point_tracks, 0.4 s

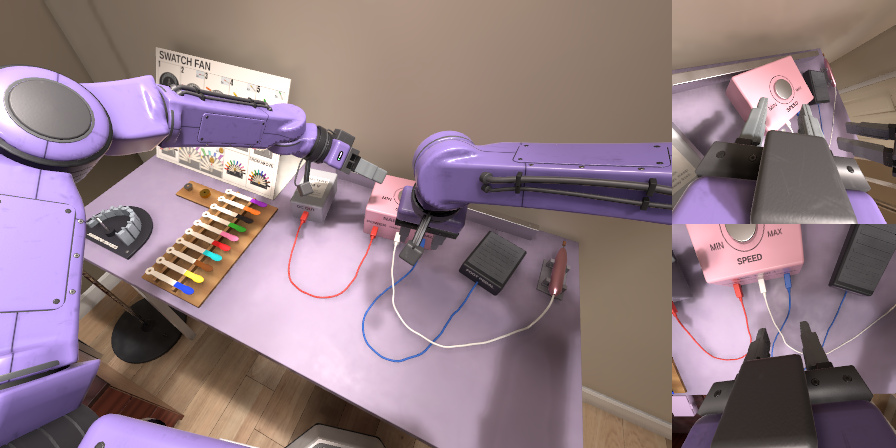R 152 23 559, 8 42 90, 95 24 -20, 45. L 79 -109 657, 83 30 47, 37 35 -86, 45. Base. Camera 604, 0 -63 -77
0: (432.3, 204.1, 0.451)
1: (401.1, 231.2, 0.565)
2: (437.1, 240.1, 0.553)
10: (324.4, 148.4, 0.600)
11: (379.5, 175.1, 0.629)
12: (365.0, 168.9, 0.685)
base: (0.000, 0.000, 0.000)

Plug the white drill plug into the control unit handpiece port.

0: (432.8, 204.4, 0.448)
1: (401.4, 231.6, 0.563)
2: (437.6, 240.5, 0.550)
10: (324.4, 148.6, 0.599)
11: (379.6, 175.3, 0.628)
12: (365.1, 169.0, 0.685)
